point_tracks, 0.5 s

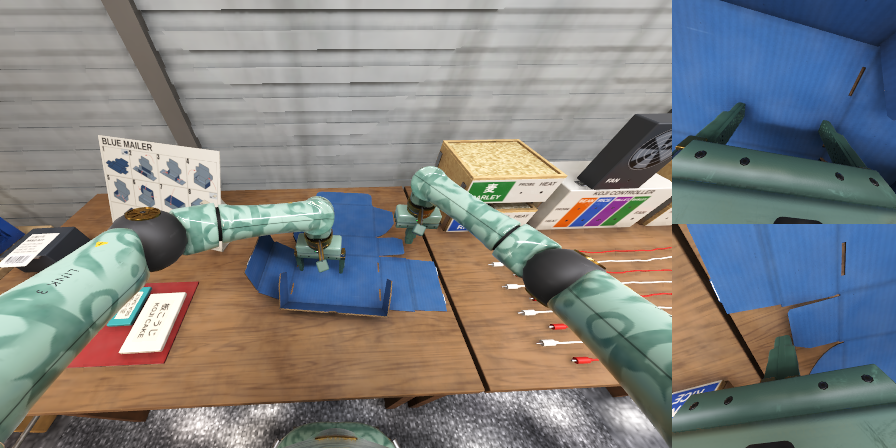R 222 46 681, 1 68 73, -100 -4 5, 0. L -42 125 648, 0 69 72, -100 -6 5, 103. Base. Head 0 46. Camera 567, 0 -70 -72
0: (418.0, 209.3, 0.594)
1: (411.2, 238.2, 0.681)
2: (404.5, 238.0, 0.682)
10: (318.1, 239.6, 0.561)
11: (299.2, 264.8, 0.651)
12: (341.6, 267.6, 0.644)
base: (0.000, 0.000, 0.000)
head: (0.001, 0.802)

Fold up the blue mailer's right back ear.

0: (412.8, 215.3, 0.612)
1: (406.7, 242.7, 0.699)
2: (400.2, 242.4, 0.700)
10: (317.6, 242.5, 0.570)
11: (299.0, 267.1, 0.659)
12: (341.1, 270.0, 0.652)
